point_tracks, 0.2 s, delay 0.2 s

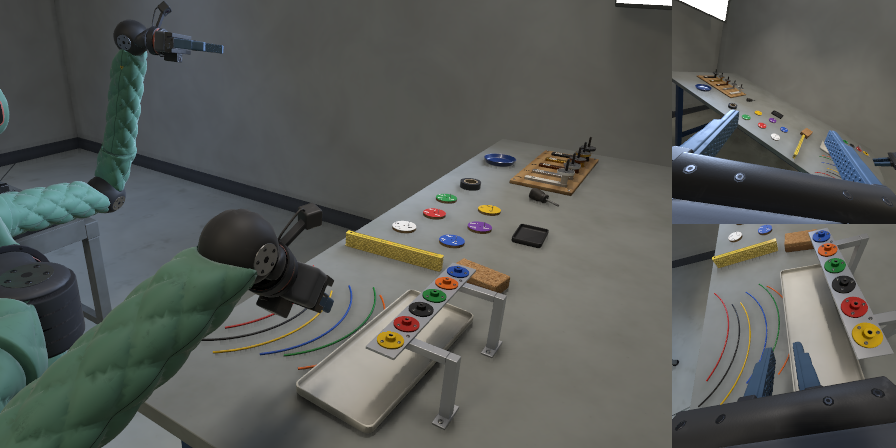R -29 110 774, 38 40 83, 84 22 -49, 24. L -316 -441 1344, 98 16 -12, -16 25 -95, 110. Camera 1408, 2 -91 -41
0: (275.3, 272.4, 0.674)
1: (302.6, 294.8, 0.785)
2: (327.6, 303.8, 0.763)
10: (163.5, 41.0, 1.359)
11: (198.1, 45.1, 1.282)
12: (218.2, 48.1, 1.406)

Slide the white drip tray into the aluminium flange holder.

0: (279.4, 303.8, 0.703)
1: (300.9, 334.4, 0.806)
2: (324.3, 345.4, 0.783)
10: (163.3, 41.0, 1.359)
11: (197.8, 44.9, 1.283)
12: (217.9, 48.0, 1.407)
